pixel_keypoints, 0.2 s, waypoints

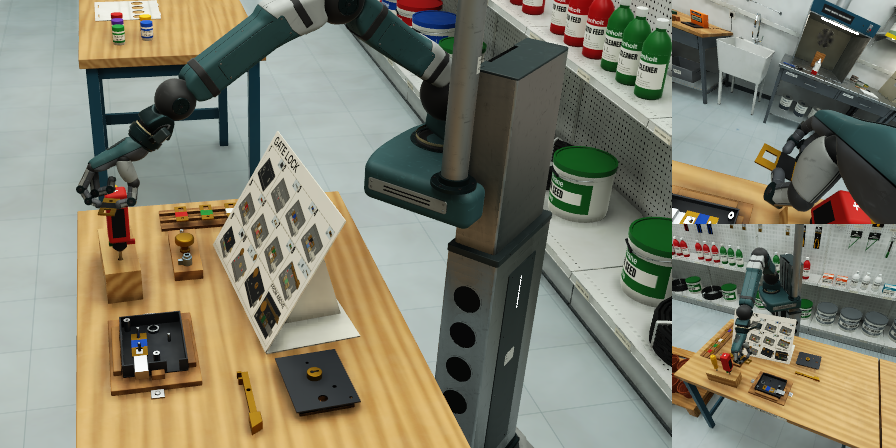R -417 -26 1719, -6 99 14, -100 -6 -2, 14, tips 17 25 107, 18 65 109, 7 44 65. Base. Camera 1080, 3 -87 -48

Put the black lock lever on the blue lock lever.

R281431497289529497273528496t499502498i500496498m500500500 B500500501
